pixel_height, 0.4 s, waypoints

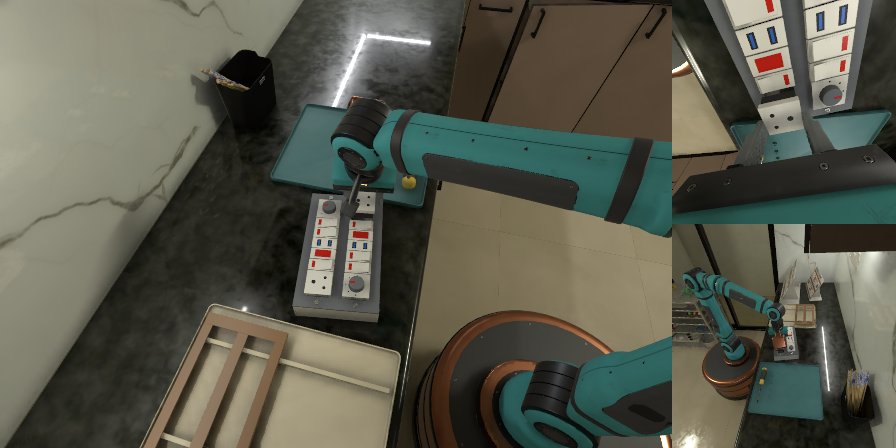R 40 590 476, 3 97 26, -99 0 11, 49. Base. Camera 692, -2 82 57, 100 3 0

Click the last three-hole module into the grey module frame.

R362198093500500500490 B500500500
